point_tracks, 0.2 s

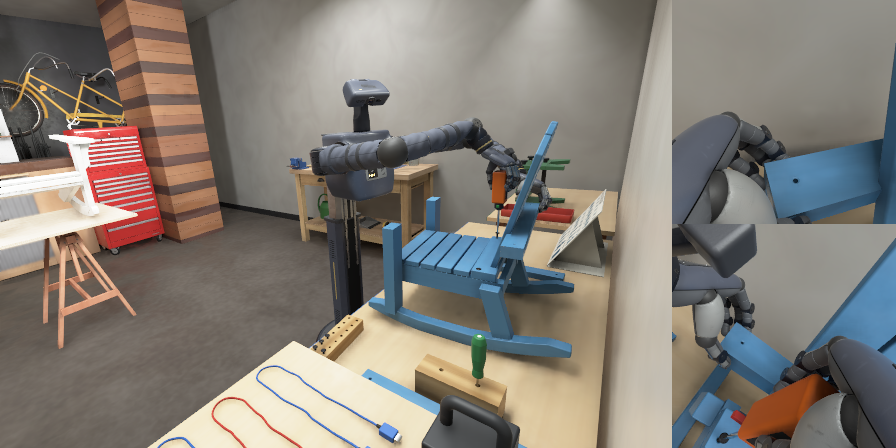R 561 -127 1114, 7 95 31, 83 11 -55, 36, tips 17 20 124, 21 71 125, 4 71 126, -13 70 122, -28 67 109. L 675 -60 1138, -30 91 -28, -83 -11 55, 43, tips 15 -17 124, 20 -75 125, 4 -76 126, -12 -68 121, -28 -71 109. Base. Camera 664, -7 -95 -30
0: (503.3, 149.6, 1.077)
1: (491.3, 185.2, 1.129)
2: (509.6, 186.0, 1.099)
3: (0.017, 0.020, 0.124)
4: (0.021, 0.071, 0.125)
5: (0.004, 0.071, 0.126)
6: (-0.013, 0.070, 0.122)
7: (-0.028, 0.067, 0.109)
10: (534.4, 175.5, 1.171)
11: (519.4, 205.0, 1.155)
12: (540.6, 206.4, 1.120)
13: (0.015, -0.017, 0.124)
14: (0.020, -0.075, 0.125)
15: (0.004, -0.076, 0.126)
16: (-0.012, -0.068, 0.121)
17: (-0.028, -0.071, 0.109)
base: (0.000, 0.000, 0.000)

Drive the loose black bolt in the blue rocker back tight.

0: (503.5, 150.2, 1.077)
1: (493.9, 185.9, 1.125)
2: (507.2, 186.5, 1.103)
3: (0.017, 0.049, 0.116)
4: (0.020, 0.054, 0.121)
5: (0.004, 0.062, 0.123)
6: (-0.012, 0.066, 0.121)
7: (-0.027, 0.067, 0.109)
10: (534.7, 175.6, 1.170)
11: (522.1, 205.3, 1.151)
12: (538.5, 206.4, 1.124)
13: (0.020, -0.063, 0.106)
14: (0.020, -0.048, 0.117)
15: (0.004, -0.059, 0.120)
16: (-0.011, -0.068, 0.122)
